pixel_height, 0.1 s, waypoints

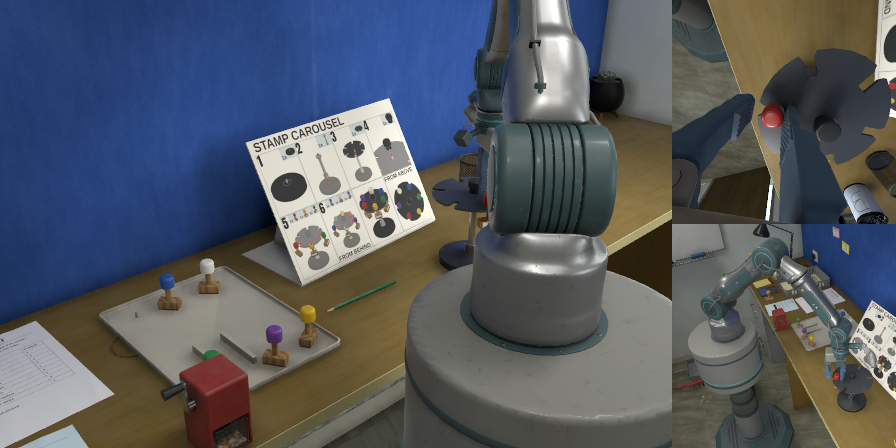R 287 587 1350, 0 100 -1, -23 1 97, 37. Base. Camera 755, -1 43 90, 100 1 0

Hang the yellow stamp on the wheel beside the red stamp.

R487189178500500500500 B501500500
